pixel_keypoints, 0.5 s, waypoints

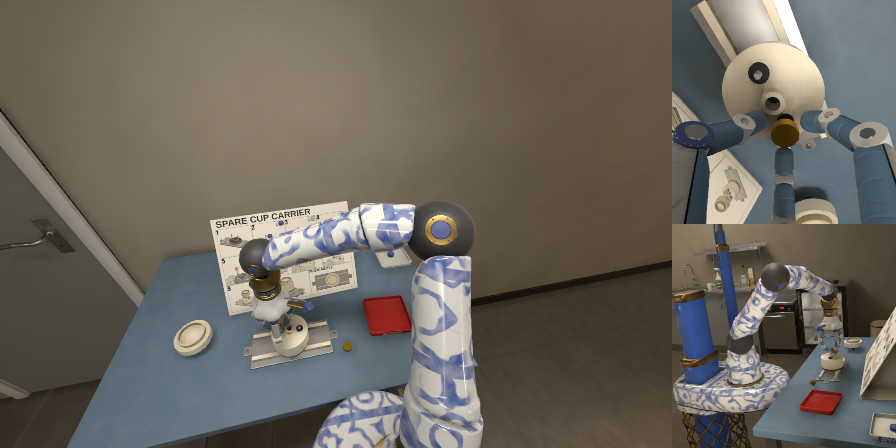R -150 265 616, 0 79 61, -69 44 -58, 34, tips 0 -26 146, 22 12 146, -22 13 147. Base. Camera 679, 0 -80 -60

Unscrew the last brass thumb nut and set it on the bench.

R434609500452657460431646538i500500500m500500500 B500500500
